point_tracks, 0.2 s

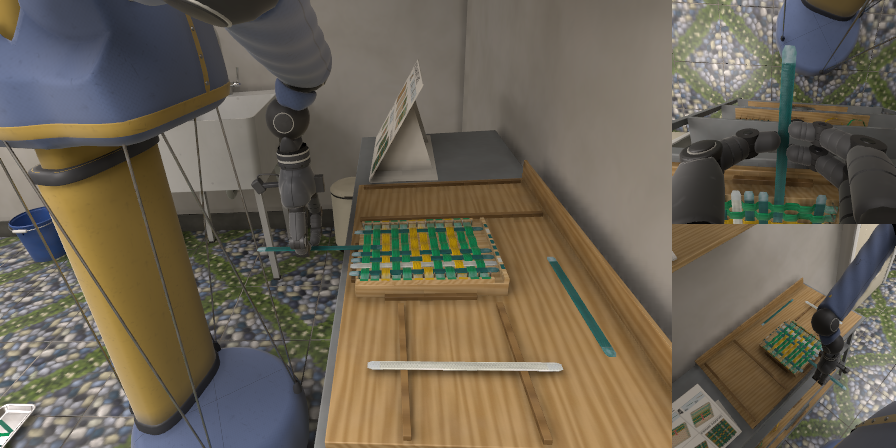R -58 48 909, 10 88 46, 10 -47 88, 7, tips 0 -16 159, 15 14 160, -15 14 160. Base. Camera 499, -9 -88 -46
0: (298.1, 192.0, 0.854)
1: (305.2, 250.2, 0.897)
2: (307.3, 243.3, 0.921)
3: (0.000, -0.016, 0.159)
4: (0.015, 0.014, 0.160)
5: (-0.015, 0.014, 0.160)
base: (0.000, 0.000, 0.000)

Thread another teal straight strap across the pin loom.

0: (308.4, 190.9, 0.850)
1: (314.9, 248.5, 0.896)
2: (316.2, 243.3, 0.914)
3: (0.000, -0.012, 0.157)
4: (0.015, 0.011, 0.159)
5: (-0.015, 0.010, 0.158)
